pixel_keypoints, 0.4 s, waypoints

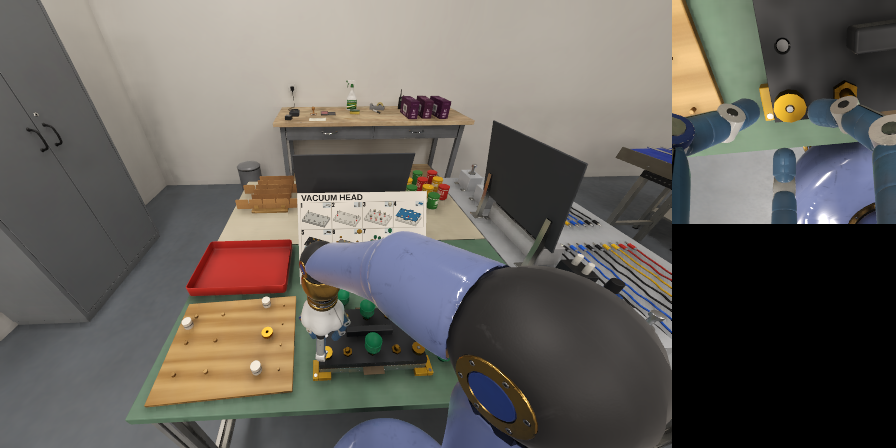R -28 268 589, -1 81 59, 82 34 -45, 39, tips 0 -28 147, 24 14 147, -23 14 146. Base. Head -3 36. Camera 664, 0 -81 -58

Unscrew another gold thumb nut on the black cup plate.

R487625497480662497497682499t500500500i500500500m500500500 B500500500
